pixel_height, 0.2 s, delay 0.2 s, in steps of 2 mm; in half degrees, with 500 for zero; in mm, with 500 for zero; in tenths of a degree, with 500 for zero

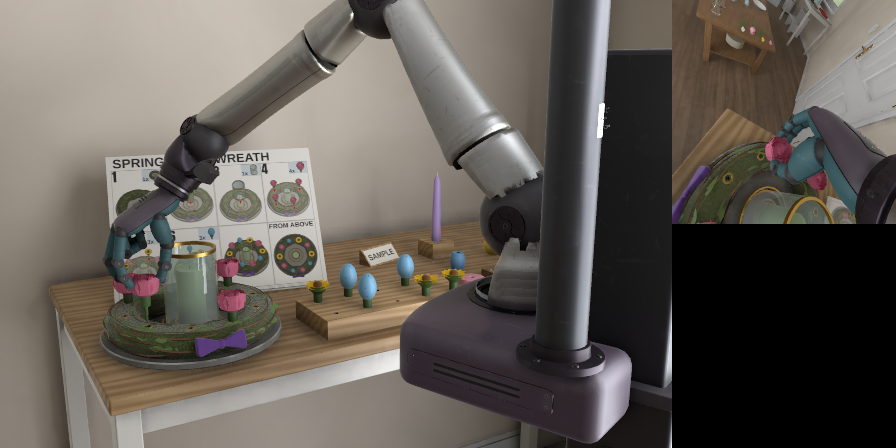R -302 340 1085, 0 100 0, -90 0 -43, 33, tips 15 21 124, 24 69 125, 7 69 125, -10 42 56, -22 42 51. Base. Camera 1273, 0 23 97, 100 1 0

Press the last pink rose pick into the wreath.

R143281462500500500484t505545480i497478492m499479491r500501501l501499501
